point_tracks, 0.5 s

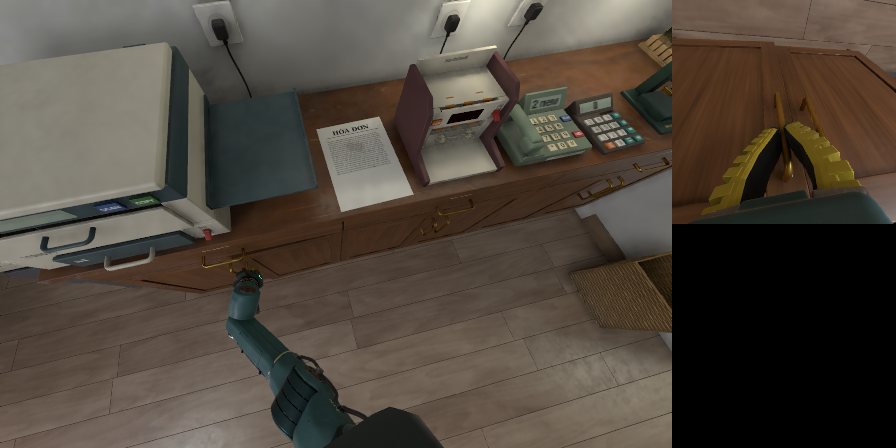R -311 178 818, -29 -12 95, -84 50 -20, 3. Base. Camera 1314, 0 -36 -93
0: (247.3, 284.1, 0.704)
1: (252.9, 270.0, 0.821)
2: (247.1, 273.4, 0.816)
base: (0.000, 0.000, 0.000)

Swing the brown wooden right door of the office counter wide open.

0: (257.4, 302.1, 0.686)
1: (258.7, 286.8, 0.800)
2: (254.0, 290.6, 0.795)
